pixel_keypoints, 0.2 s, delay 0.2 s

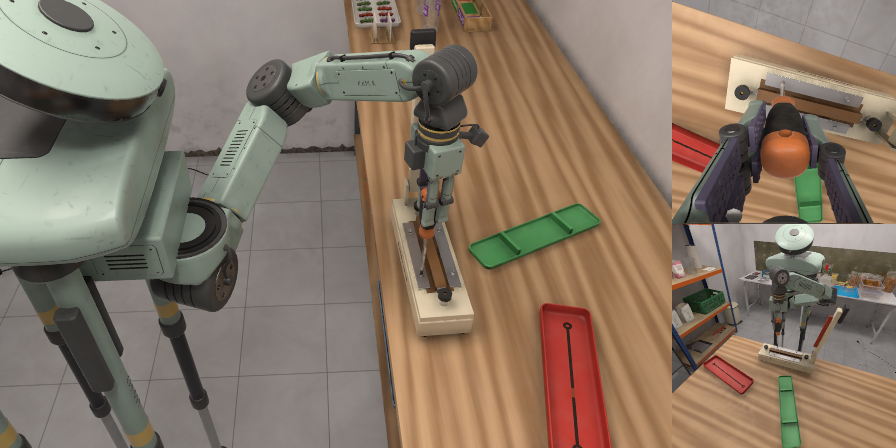R 157 -29 989, 2 73 68, -33 -64 69, 31. Base. Camera 889, -1 -73 -68

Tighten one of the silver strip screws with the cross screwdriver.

R600381496598480499587458493 B500500500
